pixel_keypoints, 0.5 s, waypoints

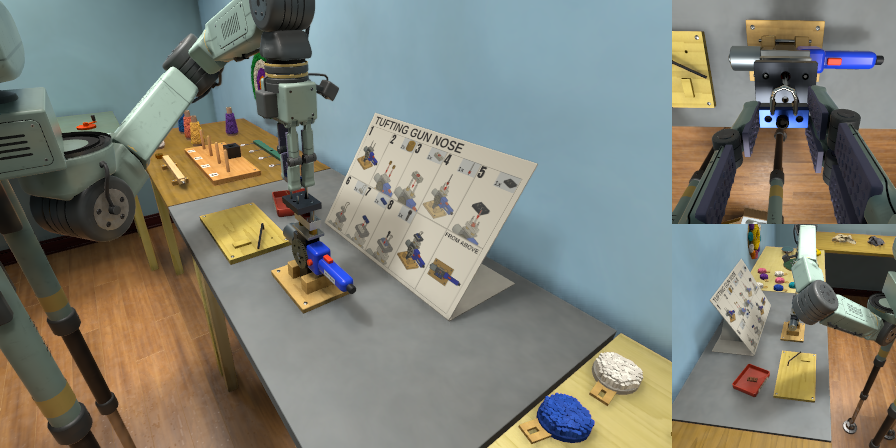R -71 -85 621, 1 87 50, 55 41 -73, 37. Base. Camera 476, 0 -87 -49

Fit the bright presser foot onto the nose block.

R452325510451426504464440513 B500500500
